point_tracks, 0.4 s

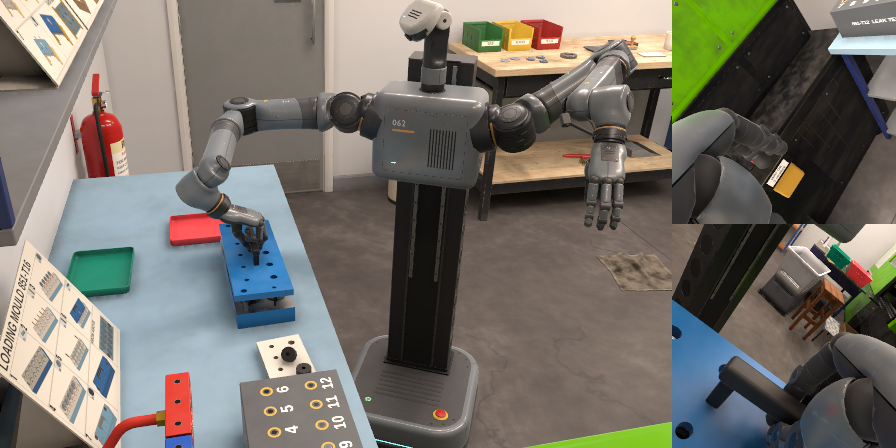R -210 56 1661, 10 87 48, 96 -21 17, 0, tips 17 42 122, 24 54 123, 6 48 122, -13 42 57. L 528 -31 1367, -1 88 47, 22 -45 86, 96, tips 17 13 122, 29 -106 123, 6 -107 125, -18 -107 121. Base. Camera 928, 1 -89 -46
0: (243.1, 203.1, 1.603)
1: (247.3, 246.2, 1.660)
2: (255.2, 244.5, 1.663)
3: (0.017, 0.042, 0.122)
4: (0.024, 0.054, 0.123)
5: (0.006, 0.048, 0.122)
6: (-0.013, 0.042, 0.057)
10: (602.3, 153.6, 1.311)
11: (588.0, 196.0, 1.417)
12: (594.1, 220.5, 1.317)
13: (0.017, 0.013, 0.122)
14: (0.029, -0.106, 0.123)
15: (0.006, -0.107, 0.125)
16: (-0.018, -0.107, 0.121)
base: (0.000, 0.000, 0.000)

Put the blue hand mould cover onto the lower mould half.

0: (243.7, 203.1, 1.605)
1: (247.9, 246.2, 1.661)
2: (255.8, 244.6, 1.664)
3: (0.022, 0.071, 0.105)
4: (0.023, 0.038, 0.116)
5: (0.006, 0.036, 0.115)
6: (-0.013, 0.041, 0.058)
10: (603.1, 153.3, 1.312)
11: (588.7, 195.8, 1.418)
12: (594.9, 220.2, 1.318)
